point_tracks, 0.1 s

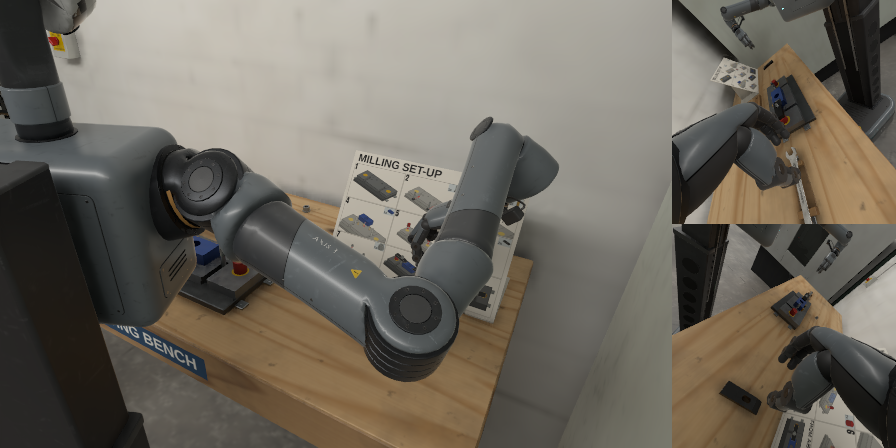R 185 67 785, -2 87 49, -91 -22 35, 47, tips 17 15 124, 26 78 125, 6 78 125, -13 40 66. L -679 -140 1099, -2 87 49, -93 -20 31, 47, tips 17 -15 124, 26 -78 125, 6 -78 125, -13 -40 66. Base. Camera 637, 2 -87 -49
0: (447.5, 200.4, 0.726)
1: (456.4, 264.7, 0.773)
2: (419.3, 255.5, 0.796)
3: (0.017, 0.015, 0.124)
4: (0.026, 0.078, 0.125)
5: (0.006, 0.078, 0.125)
6: (-0.013, 0.040, 0.066)
10: (51.2, 120.9, 1.040)
11: (56.0, 165.6, 1.110)
12: (75.6, 169.8, 1.089)
13: (0.017, -0.015, 0.124)
14: (0.026, -0.078, 0.125)
15: (0.006, -0.078, 0.125)
16: (-0.013, -0.040, 0.066)
base: (0.000, 0.000, 0.000)

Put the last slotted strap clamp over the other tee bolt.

0: (446.7, 205.3, 0.730)
1: (455.7, 269.0, 0.778)
2: (418.7, 259.6, 0.801)
3: (0.017, 0.014, 0.124)
4: (0.027, 0.078, 0.125)
10: (51.0, 120.6, 1.039)
11: (55.9, 165.5, 1.109)
12: (75.4, 169.6, 1.088)
